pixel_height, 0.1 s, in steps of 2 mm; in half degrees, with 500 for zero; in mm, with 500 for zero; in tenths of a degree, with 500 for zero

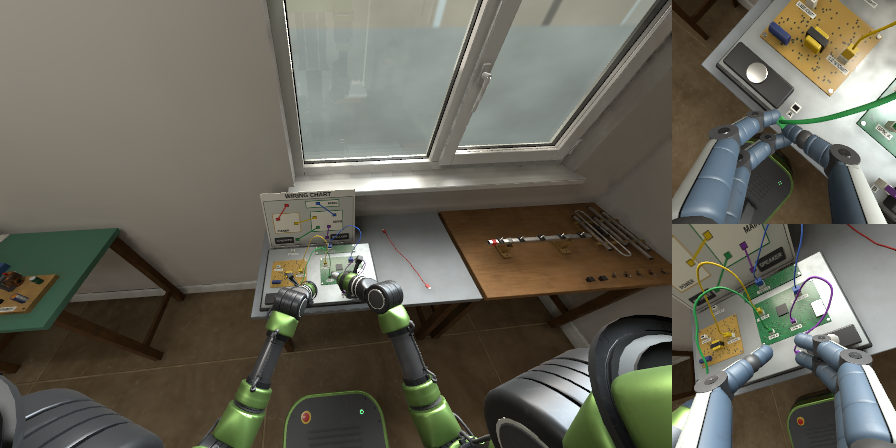R 36 716 393, -10 79 60, 96 23 -15, 23, tips 0 -21 145, 12 20 146, -12 20 147. L -142 815 359, -31 91 27, 75 6 66, 0, tips 0 6 142, 12 -12 147, -12 4 142. Base. Camera 1668, 0 74 67, 100 0 0

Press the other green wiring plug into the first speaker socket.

R345275477501499500501t500500500i500500500m500500500 L298298424500500500500t500477486i500528486m500511493 B500500500
